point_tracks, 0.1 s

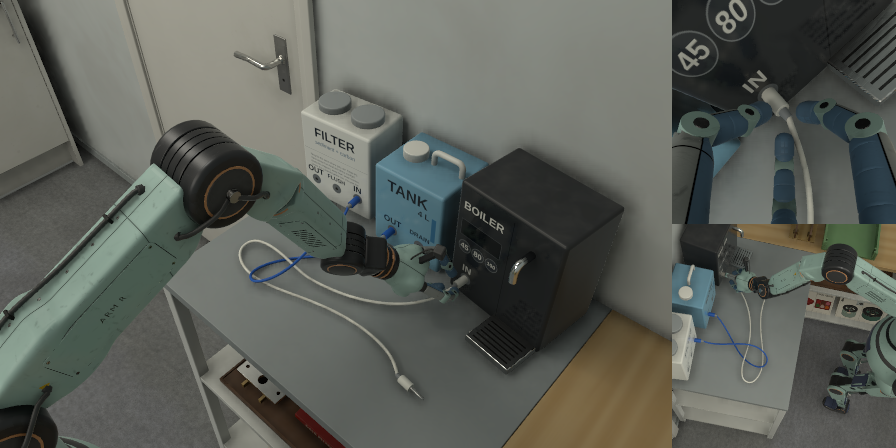R 208 111 1156, 78 28 56, -31 95 -5, 25, tips 0 -20 146, 18 10 147, -18 11 147. Camera 943, -4 -73 -68
0: (399.6, 266.8, 1.089)
1: (449.4, 270.8, 1.157)
2: (442.2, 293.6, 1.155)
3: (0.000, -0.020, 0.146)
4: (0.018, 0.010, 0.147)
5: (-0.018, 0.011, 0.147)

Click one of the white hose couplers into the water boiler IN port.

0: (394.1, 263.9, 1.082)
1: (444.7, 267.5, 1.150)
2: (437.2, 291.3, 1.148)
4: (0.018, 0.010, 0.146)
5: (-0.019, 0.011, 0.147)
